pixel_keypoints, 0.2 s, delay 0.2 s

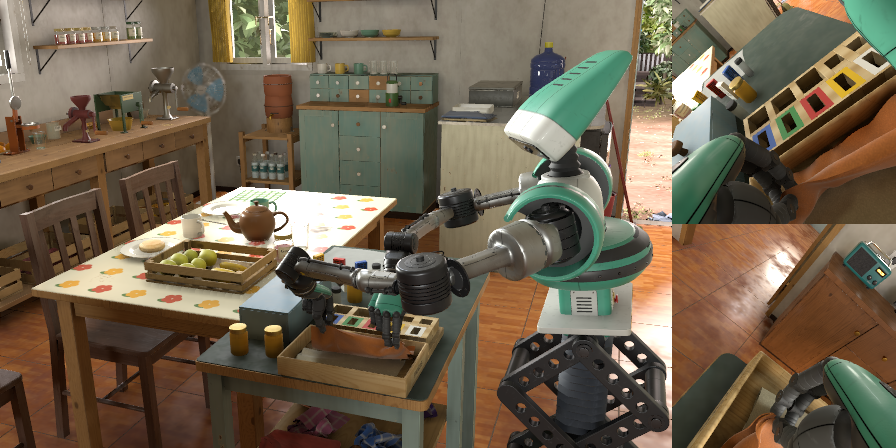R 132 261 1573, 2 95 30, -34 29 -89, 0, tips 16 48 120, 24 61 124, 6 57 124, -10 43 56, -22 42 51. L -33 244 1639, 4 96 29, -36 29 -89, 0, tips 18 -47 121, 24 -59 125, 6 -55 123, -10 -43 56, -22 -42 51. Base. Camera 1594, -2 -96 -29

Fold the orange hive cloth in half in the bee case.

R554622483555694483551699483t502510496i499492497m500493497r500500500l500500500 L477605485477681483481674487t499490495i498509497m500506497r500500500l501501500
